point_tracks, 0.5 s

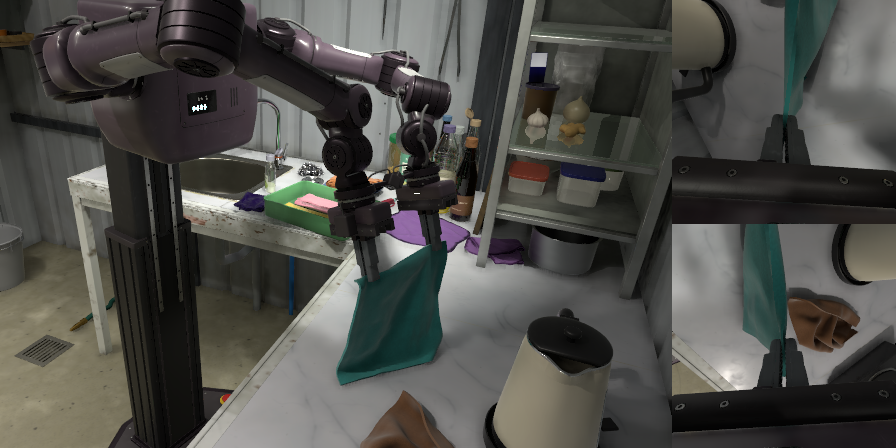R 59 85 895, 19 97 17, 66 0 -75, 4. L 190 39 1013, 19 97 17, -66 0 75, 3. Camera 676, 5 -91 -42
0: (356.2, 204.7, 0.875)
1: (364.2, 272.1, 0.904)
2: (374.0, 273.1, 0.886)
10: (422.6, 182.7, 0.993)
11: (428.2, 243.0, 1.021)
12: (437.5, 243.3, 1.004)

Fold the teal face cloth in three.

0: (380.5, 198.6, 0.845)
1: (395.0, 267.1, 0.874)
2: (405.3, 266.3, 0.862)
10: (427.2, 170.5, 0.990)
11: (438.3, 230.1, 1.019)
12: (447.6, 228.9, 1.007)
